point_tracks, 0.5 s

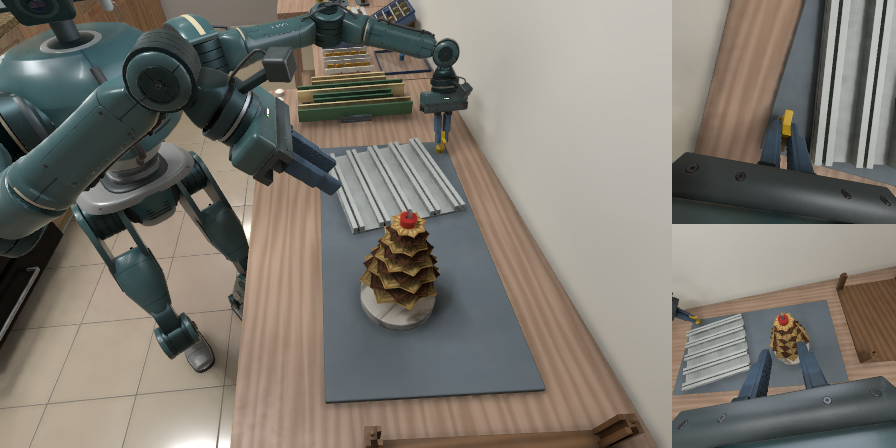R -12 -64 471, 73 39 55, 13 72 -69, 34. L 283 -231 997, 8 88 48, -99 12 -5, 9. Base. Camera 635, -4 -68 -73
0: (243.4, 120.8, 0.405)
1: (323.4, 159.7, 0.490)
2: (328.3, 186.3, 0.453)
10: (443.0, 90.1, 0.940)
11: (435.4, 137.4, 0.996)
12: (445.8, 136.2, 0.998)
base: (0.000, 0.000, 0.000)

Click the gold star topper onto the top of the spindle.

0: (243.1, 120.7, 0.405)
1: (323.1, 159.6, 0.490)
2: (328.1, 186.2, 0.453)
10: (444.6, 78.0, 0.898)
11: (438.6, 128.1, 0.954)
12: (446.3, 127.1, 0.955)
